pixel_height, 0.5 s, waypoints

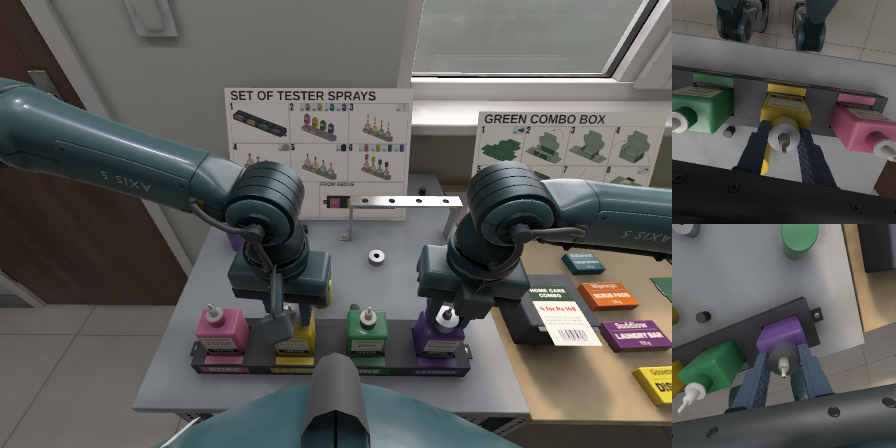R 157 384 205, 0 100 0, 99 0 -16, 33. L -64 385 207, 0 100 1, -99 0 10, 32. Base. Head 0 45. Camera 506, 0 70 71, 100 0 0

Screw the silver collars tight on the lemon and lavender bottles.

R446315122500505500468 L290314121500505500468 B500500500
